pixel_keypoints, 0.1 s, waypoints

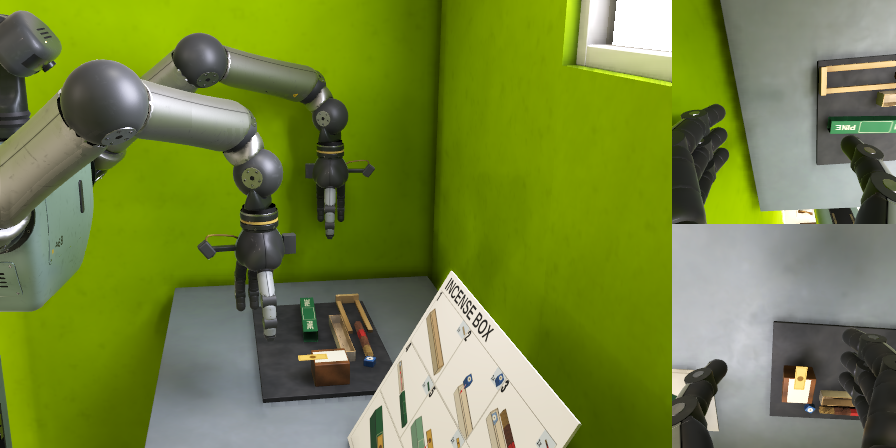R -121 146 1242, -1 96 28, -29 -27 92, 107, tips 0 -64 145, 23 61 147, 0 61 147, -23 61 147. L -12 -4 1685, 0 96 28, -1 28 -96, 108, tips 0 64 145, 23 -61 147, 0 -61 147, -23 -61 147. Base. Camera 637, 0 -96 -28

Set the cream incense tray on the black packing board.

R433525515446648522426611507t500505500i500489500m500489500r500489500 L493416500493507505494487496t500495500i500511500m500511500r500511500
